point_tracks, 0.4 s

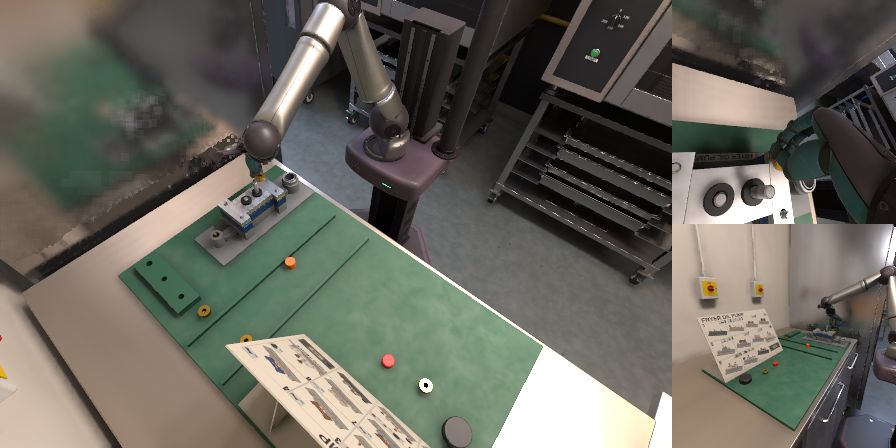R -214 -134 982, -3 60 80, -33 -76 56, 0, tips 28 49 118, 23 56 124, 4 59 126, -10 43 56, -22 42 51. Base. Camera 817, 2 -61 -79
0: (249.6, 139.1, 0.886)
1: (257.3, 176.3, 0.976)
2: (255.7, 171.3, 0.988)
3: (0.028, 0.049, 0.118)
4: (0.023, 0.056, 0.124)
5: (0.004, 0.059, 0.126)
6: (-0.010, 0.043, 0.056)
7: (-0.022, 0.042, 0.051)
base: (0.000, 0.000, 0.000)

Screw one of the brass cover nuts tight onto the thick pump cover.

0: (250.6, 139.7, 0.884)
1: (259.3, 179.6, 0.969)
2: (256.2, 169.8, 0.991)
3: (0.017, 0.023, 0.124)
4: (0.024, 0.072, 0.125)
5: (0.008, 0.070, 0.125)
6: (-0.010, 0.040, 0.064)
7: (-0.022, 0.041, 0.055)
